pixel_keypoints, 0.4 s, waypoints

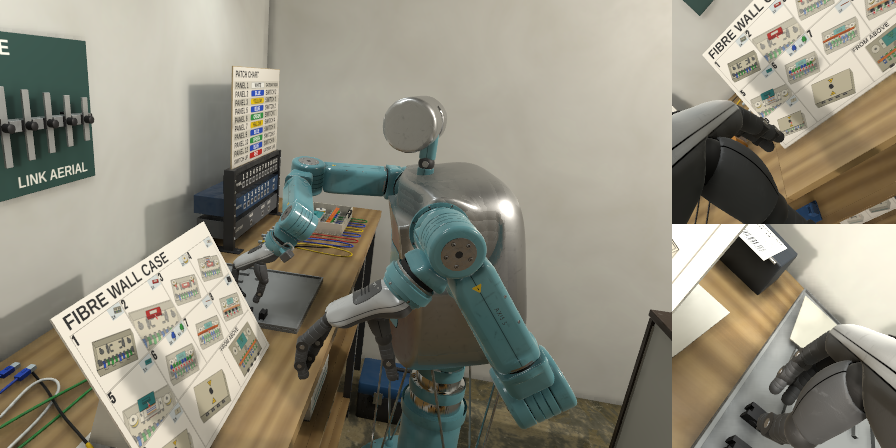R -205 169 1116, -9 95 30, -98 -14 15, 21, tips 16 29 124, 22 64 126, 4 65 126. L 17 194 638, -8 95 30, 100 8 0, 96, tips 15 12 123, 21 -106 124, 4 -106 125. Base. Camera 574, 8 -95 -30

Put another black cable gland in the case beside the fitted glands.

R413553509420625508404621508t500500500i500500500m500500500 L520593500 B500500500
